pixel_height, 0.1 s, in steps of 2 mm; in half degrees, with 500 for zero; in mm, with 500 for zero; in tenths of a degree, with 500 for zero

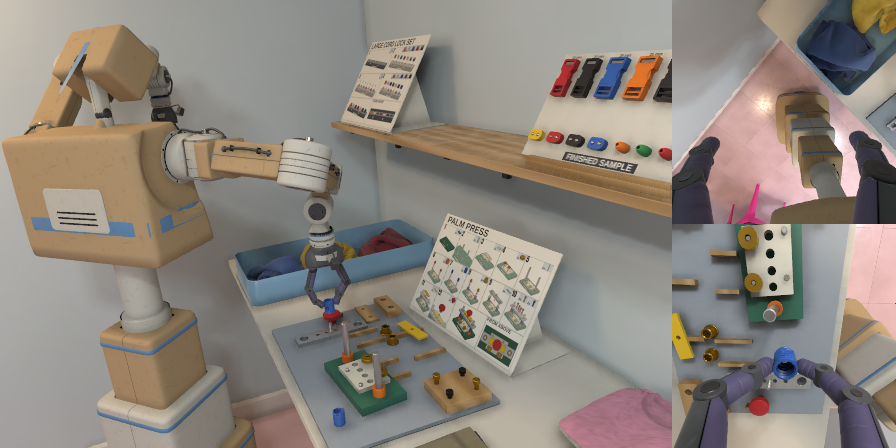R -74 559 1150, -1 100 1, -95 0 -31, 20, tips 0 -17 146, 0 19 146. L -550 245 1655, 0 100 0, 90 0 -43, 126, tips 0 75 146, 0 -74 147. Base. Camera 1497, -3 30 95, 99 10 0

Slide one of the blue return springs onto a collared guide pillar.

R338302472499500500485t500510497i500485495 L170153626500500500500 B500500500
